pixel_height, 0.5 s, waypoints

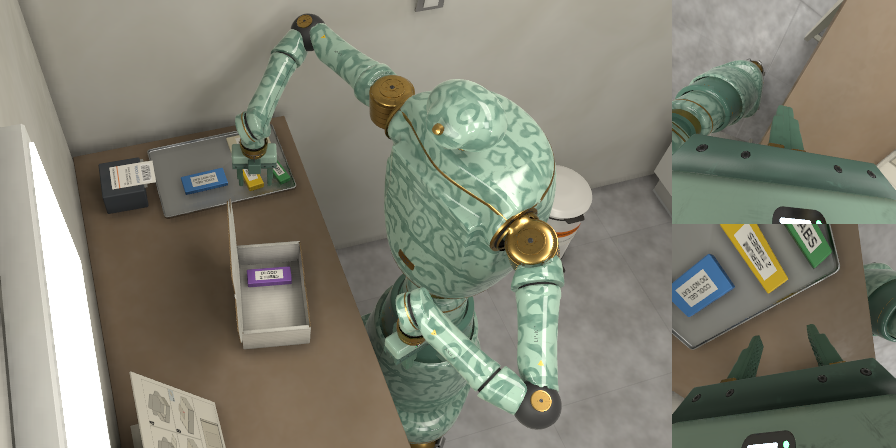R -126 1592 1271, 0 100 -1, 100 1 7, 62. L 242 1555 744, 4 100 -8, -83 -1 -56, 0. Base. Camera 1705, 4 81 58, 100 -5 0

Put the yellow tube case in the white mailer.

R245154091501457501500 L407361151500500500500 B500500500
